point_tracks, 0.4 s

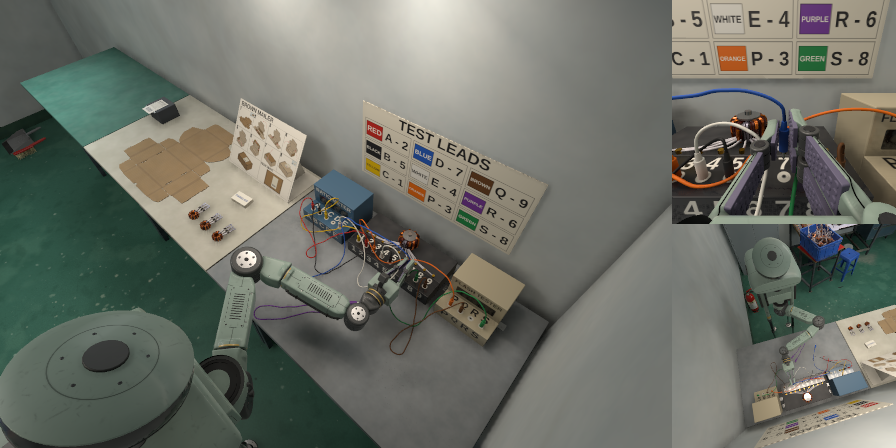R 229 131 1172, 69 -58 44, 73 51 -46, 10. Base. Camera 1122, -4 -64 -77
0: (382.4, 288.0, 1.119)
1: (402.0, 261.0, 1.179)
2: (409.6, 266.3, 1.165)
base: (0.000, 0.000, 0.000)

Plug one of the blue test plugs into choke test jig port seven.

0: (382.2, 291.5, 1.135)
1: (402.9, 265.7, 1.193)
2: (407.8, 269.2, 1.184)
